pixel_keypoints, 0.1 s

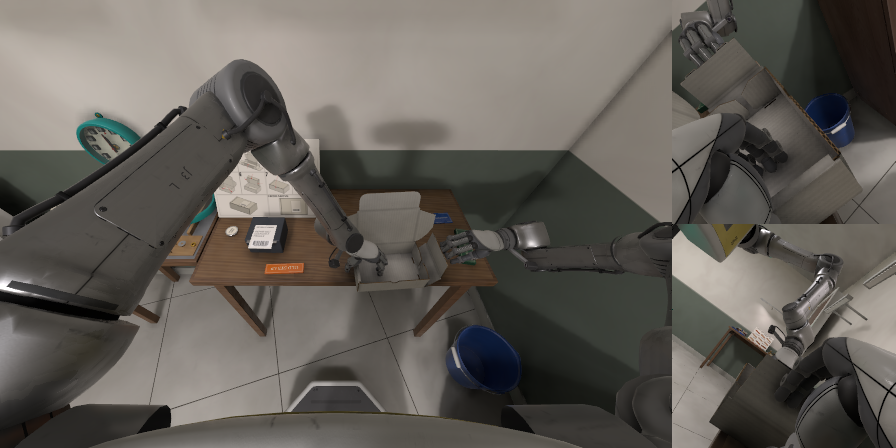R 358 109 702, -67 53 53, -74 -40 -53, 46, tips 14 20 134, 24 81 135, 7 84 136, -11 82 131. L 91 154 739, -3 65 76, -100 0 -4, 88, tips 10 2 134, 25 -104 136, 7 -101 135, -11 -104 132. Base. Head 0 49. Camera 1478, 0 -66 -75

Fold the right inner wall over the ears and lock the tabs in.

R645523500611556501600543490t500500500i500500500m500499499r500500500 L533541510508570505544571509t500499500i500500500m500490501r500500500 B500500500
